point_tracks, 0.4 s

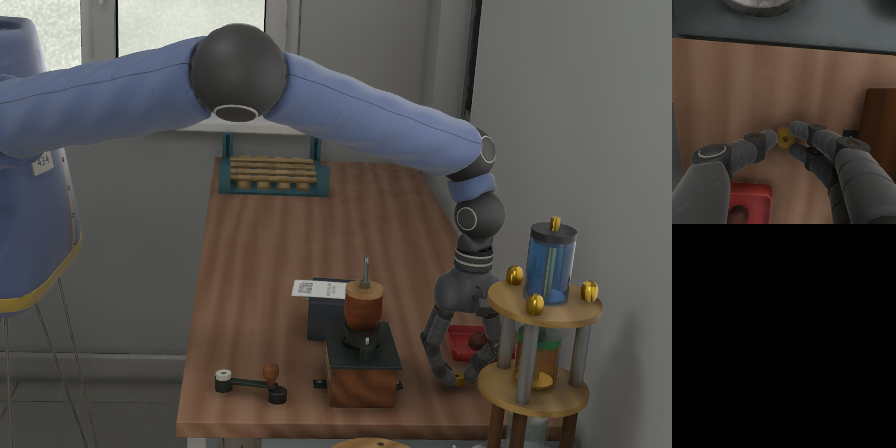R 198 235 1580, -8 95 31, -99 -5 -10, 15, tips 0 -20 176, 15 16 177, -15 17 178. Base. Camera 737, 6 -95 -31
0: (466.9, 300.2, 1.543)
1: (468.3, 369.4, 1.582)
2: (447.3, 368.7, 1.578)
3: (0.000, -0.020, 0.176)
4: (0.015, 0.016, 0.177)
5: (-0.015, 0.017, 0.178)
base: (0.000, 0.000, 0.000)

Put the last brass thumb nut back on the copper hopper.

0: (454.3, 270.8, 1.487)
1: (451.4, 343.1, 1.525)
2: (438.7, 342.6, 1.523)
3: (0.000, -0.013, 0.174)
4: (0.015, 0.011, 0.176)
5: (-0.015, 0.012, 0.176)
